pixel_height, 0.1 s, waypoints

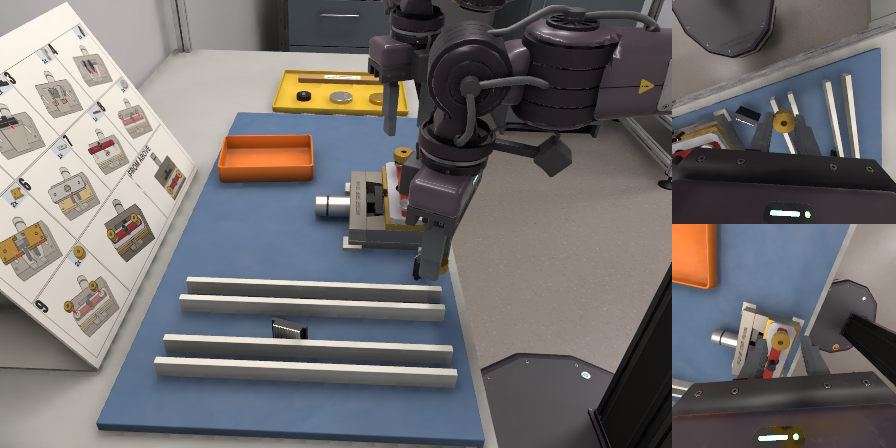R 107 322 693, 0 100 0, 94 0 35, 43. L 114 361 439, -1 100 0, -44 0 -90, 27. Base. Camera 450, 1 59 81, 100 -2 0

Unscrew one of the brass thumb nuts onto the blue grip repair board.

R406132119499500500500 L442292071500596500473 B500500500
